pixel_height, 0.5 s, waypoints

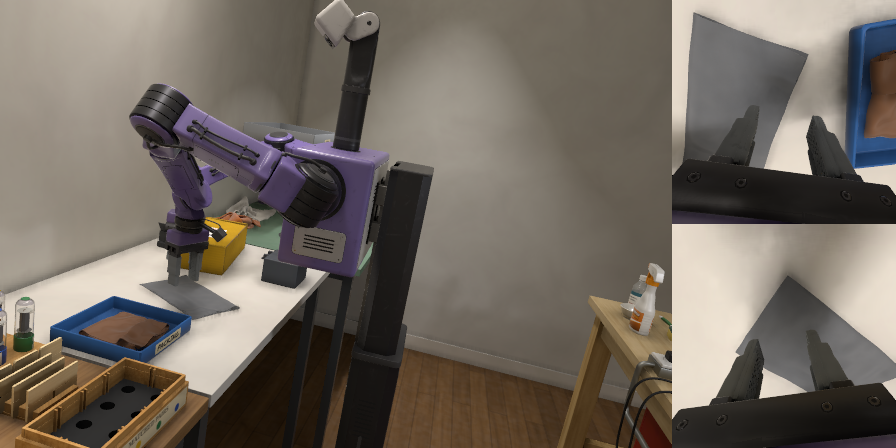R -352 472 1403, -4 100 -2, 99 4 10, 48. L -299 472 1246, 0 100 0, -54 0 -84, 54. Base. Camera 554, 4 22 98, 99 -17 0

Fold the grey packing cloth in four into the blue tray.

R194256087500538496504 L177272088502576500503 B500500500
